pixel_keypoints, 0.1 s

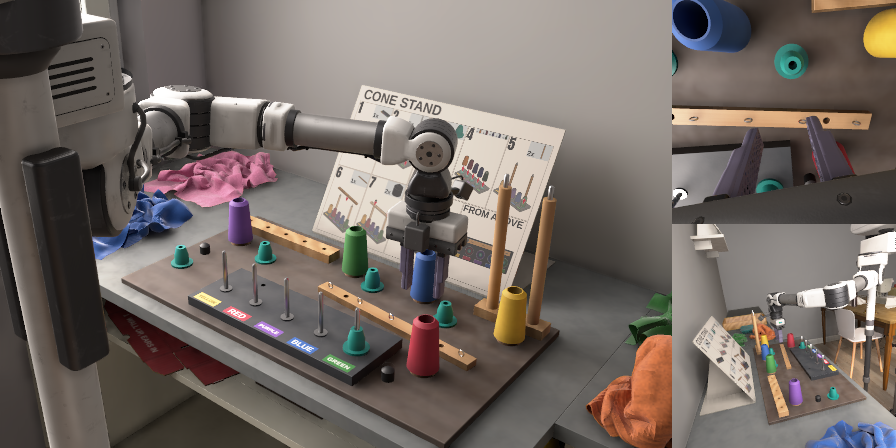R 132 92 1181, -1 90 43, 86 23 -45, 42. Base. Camera 687, 1 -90 -43

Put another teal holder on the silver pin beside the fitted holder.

R609484525587579526622597522 B500500500
